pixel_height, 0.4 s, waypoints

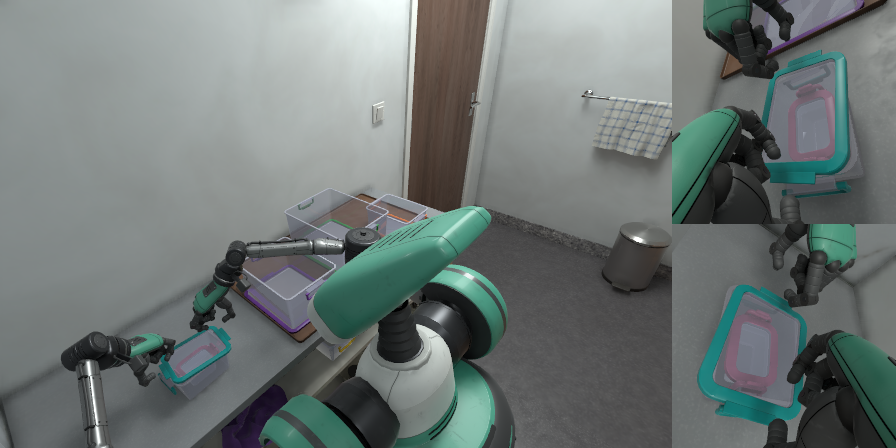R -372 752 695, 1 100 0, -87 1 -50, 22, tips 17 21 106, 17 73 108, 6 44 74, -10 40 66, -22 39 60. L -476 759 567, 1 100 1, -32 1 -95, 22, tips 16 -21 106, 17 -73 107, 7 -43 74, -10 -40 66, -22 -39 59. Base. Camera 866, -3 54 84, 100 6 0

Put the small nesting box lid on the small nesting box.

R221326110500517501501t499500500i500500500m500500500r500500500l500500500 L162364106499518500500t500500500i500500500m500500500r500500500l500500500 B500500500
